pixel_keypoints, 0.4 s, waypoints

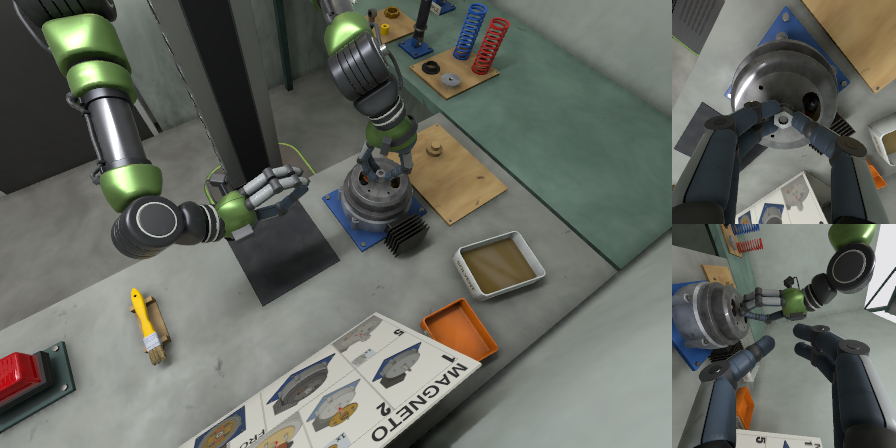R -64 -66 565, 86 -46 22, 1 -42 -91, 20, tips 0 -19 145, 12 18 147, -12 19 147. L 94 -106 685, -3 48 88, 94 32 -14, 11, tips 0 15 144, 12 -13 146, -12 -13 146. Base. Camera 665, 1 -49 -87

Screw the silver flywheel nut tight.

R397488500463449496460433504t500500500i500500500m500500500 L553359497550432489539414504t500502500i500498500m500498500 B500500500
